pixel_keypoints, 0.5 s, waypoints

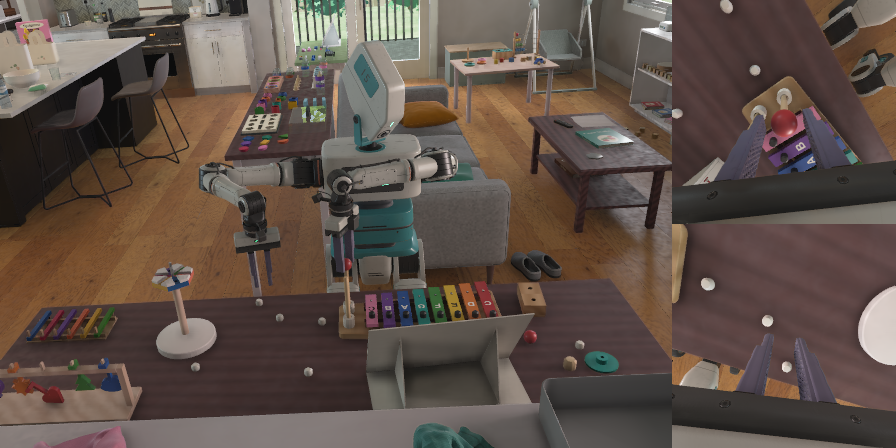R -219 173 1792, 7 89 45, -98 14 -13, 29. L 27 115 1763, 7 89 45, 45 -43 78, 51. Base. Camera 1830, -7 -89 -45

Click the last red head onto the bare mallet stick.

R422532500 L519477477525523480515542475
